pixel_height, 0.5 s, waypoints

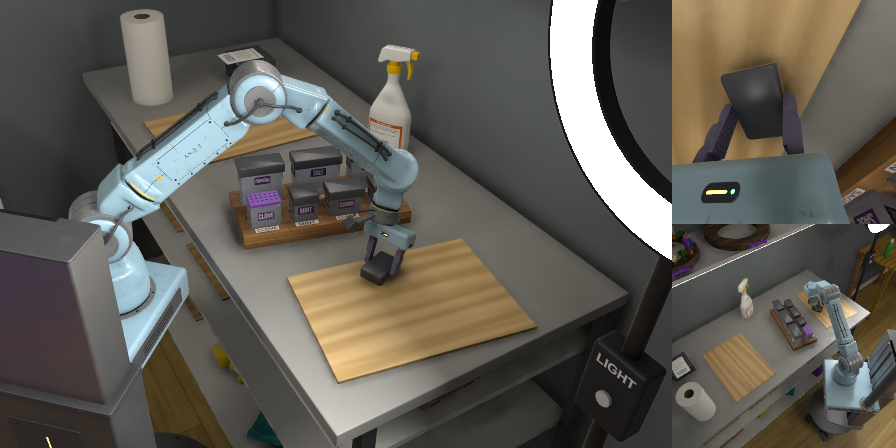R 102 902 1117, -21 94 -27, -80 -1 61, 53. Base. Camera 936, 2 59 81, 100 -3 0

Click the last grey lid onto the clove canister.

R363224111499509500491 B500500500
